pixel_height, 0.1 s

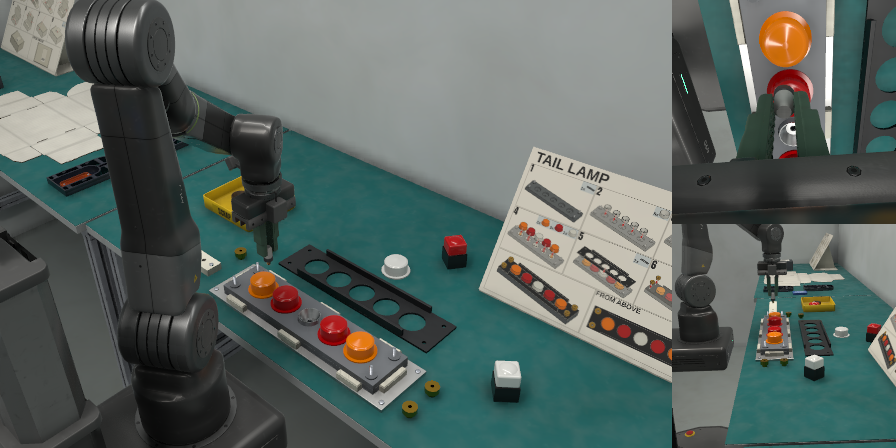R -143 754 1059, -1 100 1, 69 1 72, 14. Base. Camera 902, -1 55 83, 100 2 0

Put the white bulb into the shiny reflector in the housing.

R288260142499500499486 B500500500
